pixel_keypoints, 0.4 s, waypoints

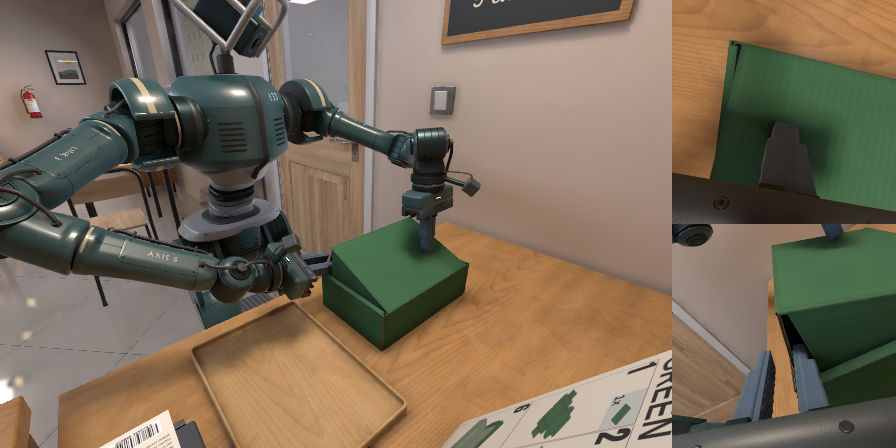R -20 80 658, 72 -5 70, 59 58 -56, 18. L 196 42 675, 8 94 34, -78 27 -56, 0. Base. Camera 1235, -2 -92 -40

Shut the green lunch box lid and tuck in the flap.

R427574469474552471482566475 L591449502586533500593527505 B500500500
